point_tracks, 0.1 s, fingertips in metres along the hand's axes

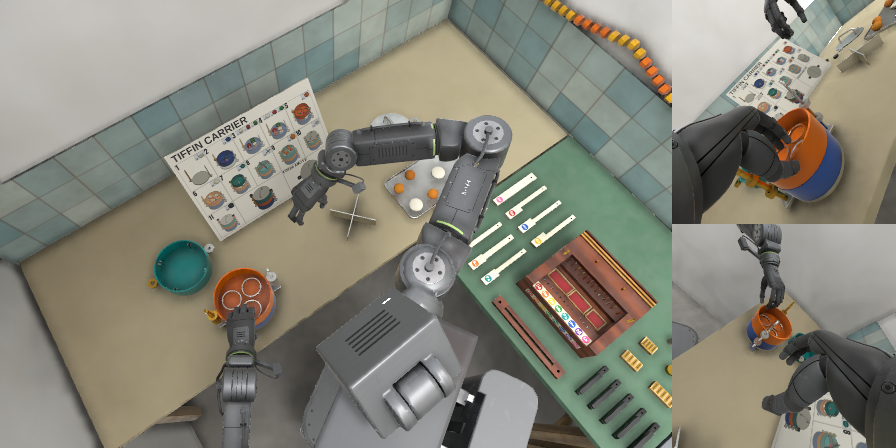R -61 -27 1093, 0 38 93, -80 55 -23, 54, tips 12 6 104, 20 72 105, 5 73 105, -8 34 55, -18 33 50. L -207 237 1104, -7 4 100, 10 99 -3, 24, tips 13 -21 104, 18 -58 105, 3 -58 105, -10 -58 102, -23 -59 92. Base. Camera 2026, 0 -37 -93
0: (307.4, 189.5, 0.982)
1: (322.3, 203.5, 1.102)
2: (297.4, 220.1, 1.085)
3 thumb: (0.012, 0.006, 0.104)
4 index: (0.020, 0.072, 0.105)
5 middle: (0.005, 0.073, 0.105)
6 ring: (-0.008, 0.034, 0.055)
7 little: (-0.018, 0.033, 0.050)
10: (243.6, 330.2, 0.984)
11: (251.0, 329.4, 1.103)
12: (249.2, 311.4, 1.104)
13 thumb: (0.013, -0.021, 0.104)
14 index: (0.018, -0.058, 0.105)
15 middle: (0.003, -0.058, 0.105)
16 ring: (-0.010, -0.058, 0.102)
17 little: (-0.023, -0.059, 0.092)
base: (0.000, 0.000, 0.000)

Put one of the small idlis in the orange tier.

0: (322.3, 168.6, 1.018)
1: (336.8, 186.2, 1.136)
2: (309.6, 197.4, 1.124)
3 thumb: (0.013, 0.005, 0.104)
10: (235.2, 338.5, 0.945)
11: (244.3, 340.1, 1.062)
12: (242.7, 321.3, 1.066)
13 thumb: (0.013, -0.021, 0.105)
14 index: (0.018, -0.057, 0.105)
17 little: (-0.023, -0.060, 0.092)
base: (0.000, 0.000, 0.001)
